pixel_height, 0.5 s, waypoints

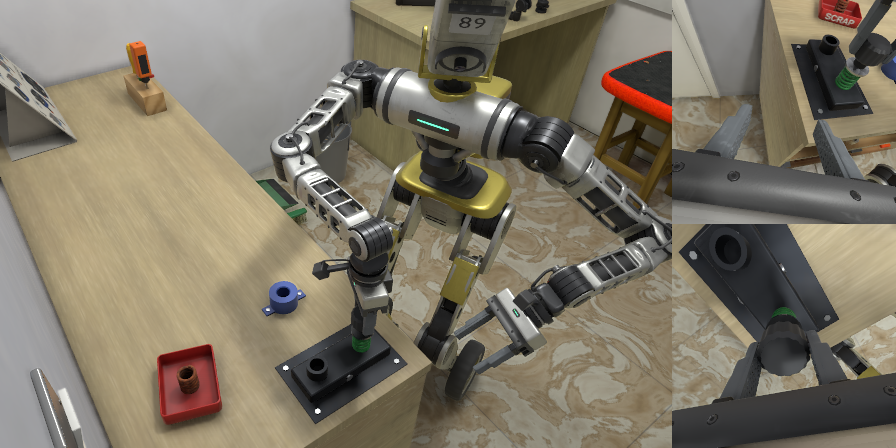R 67 837 664, 0 100 0, -24 0 97, 48. L 261 836 590, -78 58 -23, -29 0 96, 68. Base. Camera 961, 1 67 74, 100 -1 0

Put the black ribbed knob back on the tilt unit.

R363317123501614499490 L470349125 B500500500
